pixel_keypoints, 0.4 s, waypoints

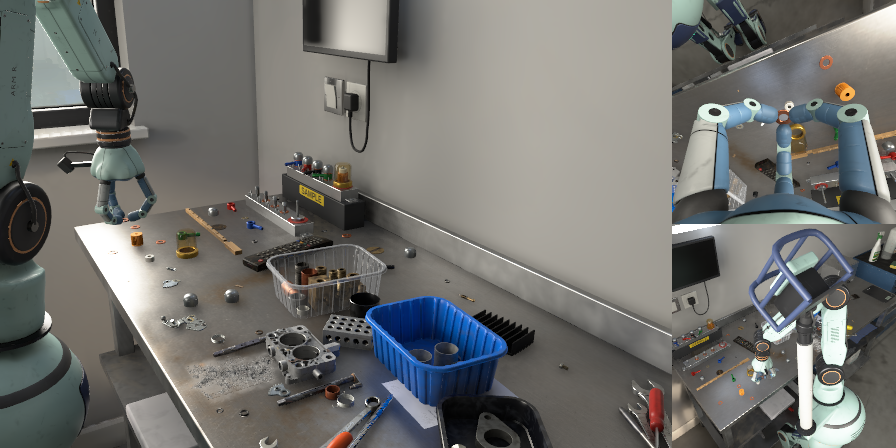R -405 -6 1192, 0 94 35, 32 -33 89, 15, tips 0 -16 132, 13 7 132, -13 7 132. Base. Camera 488, 1 -94 -34

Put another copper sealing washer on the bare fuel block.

R293380533296471537302467525t500503498i496498497m504497497 B500500500
